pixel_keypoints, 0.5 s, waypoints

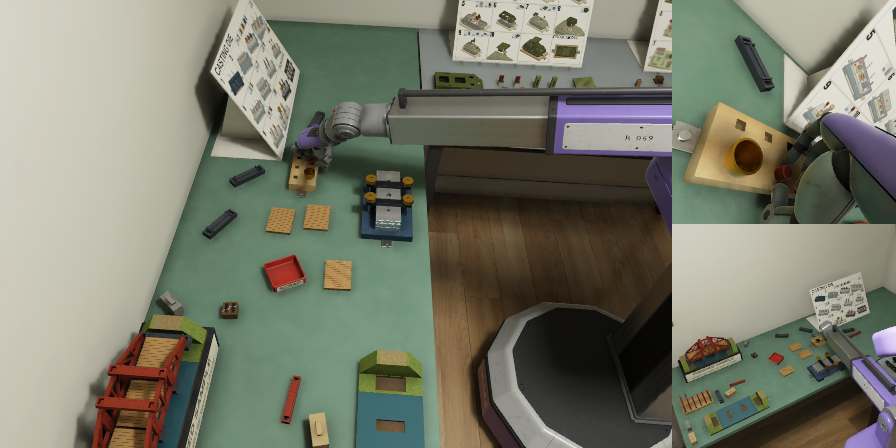R -59 -159 1411, 8 52 85, -87 -38 31, 8, tips 18 28 104, 18 67 105, 7 36 87, -9 31 78, -18 32 70. Base. Camera 975, 2 -66 -75

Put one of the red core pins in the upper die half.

R471363501480410502473406500t500505500i500495499m500500500r500500500l501500500 B500500500
